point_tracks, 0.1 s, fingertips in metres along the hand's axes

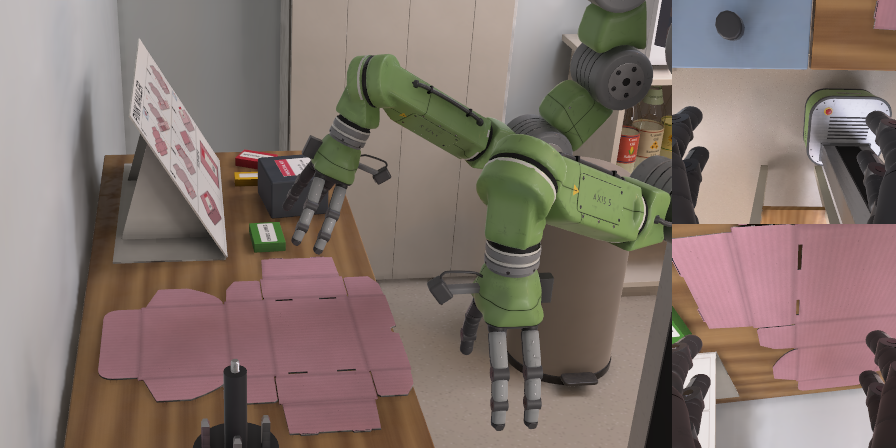R -51 -1 1666, -44 86 27, 14 37 -92, 126, tips 18 -73 147, 18 73 147, -18 73 147, -18 -73 147. L 186 178 1215, -3 89 45, -13 -45 89, 126, tips 18 73 147, 18 -73 147, -18 -73 147, -18 73 147. Base. Camera 866, 3 -89 -45
0: (336.1, 156.2, 1.633)
1: (297.9, 206.4, 1.733)
2: (308.0, 240.3, 1.599)
3 thumb: (0.018, -0.073, 0.147)
4 index: (0.018, 0.073, 0.147)
5 middle: (-0.018, 0.073, 0.147)
6 ring: (-0.018, -0.073, 0.147)
10: (507.3, 287.0, 1.162)
11: (480.5, 342.8, 1.280)
12: (514.0, 416.1, 1.151)
13 thumb: (0.018, 0.073, 0.147)
14 index: (0.018, -0.073, 0.147)
15 middle: (-0.018, -0.073, 0.147)
16 ring: (-0.018, 0.073, 0.147)
base: (0.000, 0.000, 0.000)

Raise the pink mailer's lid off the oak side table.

0: (331.2, 159.9, 1.637)
1: (293.9, 211.7, 1.728)
2: (302.5, 241.6, 1.611)
3 thumb: (0.018, -0.061, 0.147)
4 index: (0.018, 0.061, 0.147)
5 middle: (-0.018, 0.061, 0.147)
6 ring: (-0.018, -0.061, 0.147)
10: (482.2, 289.4, 1.175)
11: (467.3, 347.3, 1.287)
12: (479.6, 412.0, 1.173)
13 thumb: (0.018, 0.061, 0.147)
14 index: (0.018, -0.061, 0.147)
15 middle: (-0.018, -0.061, 0.147)
16 ring: (-0.018, 0.061, 0.147)
